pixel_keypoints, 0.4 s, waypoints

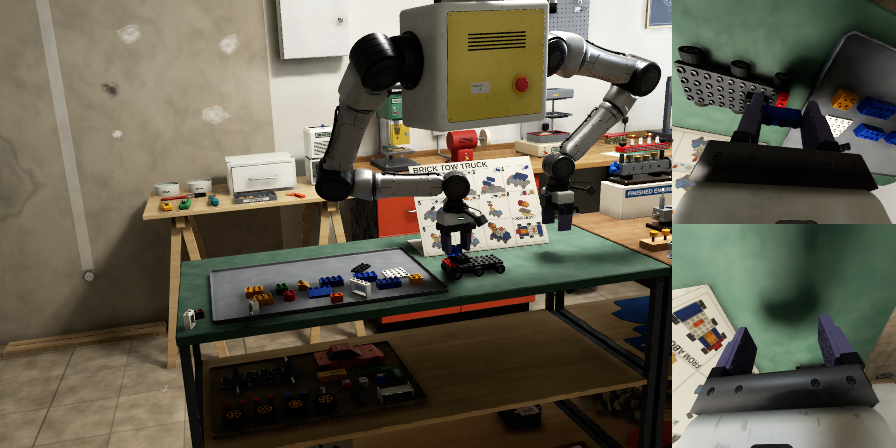R 662 -3 1849, 6 96 26, 22 24 -95, 77. L 332 62 1702, 6 96 26, -94 14 -30, 47. Camera 1436, -6 -96 -26

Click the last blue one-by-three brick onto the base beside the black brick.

R719439500 L629476505619540507639536502
